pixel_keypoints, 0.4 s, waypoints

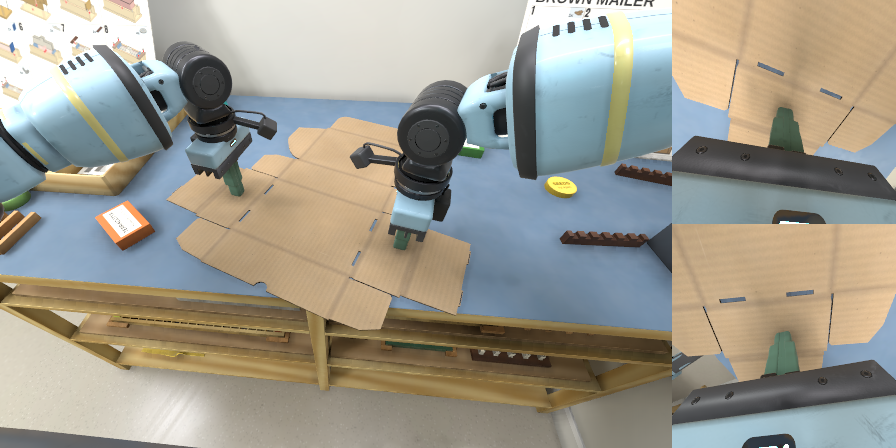R 106 27 472, -1 66 76, 30 -72 63, 0. L -190 -68 555, -1 65 76, -29 73 -62, 0. Base. Camera 1268, 0 -66 -75

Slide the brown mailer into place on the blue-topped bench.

R626437512601530506600512514 L397401407414490420417478423 B500500500
